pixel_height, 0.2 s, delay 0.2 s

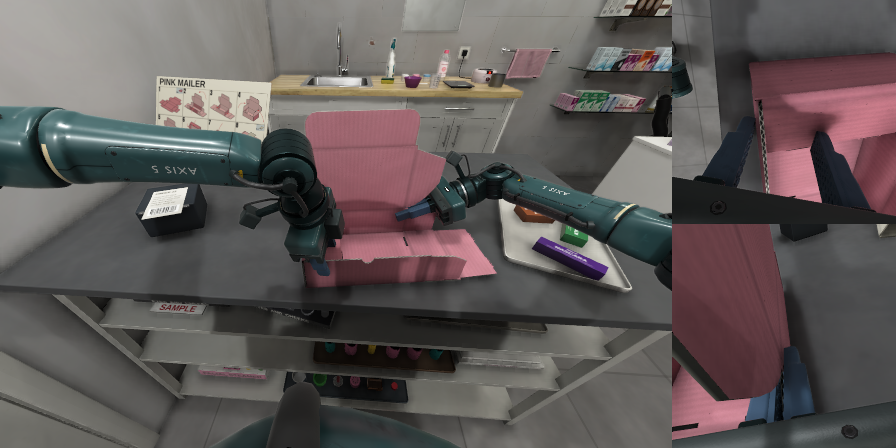R 147 333 449, -93 37 -6, -7 -2 100, 3. L -17 324 310, 18 96 22, 17 -25 95, 49. Camera 393, 0 63 78, 100 0 0

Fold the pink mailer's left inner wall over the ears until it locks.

R399213060500498500497 L318262054488516512527
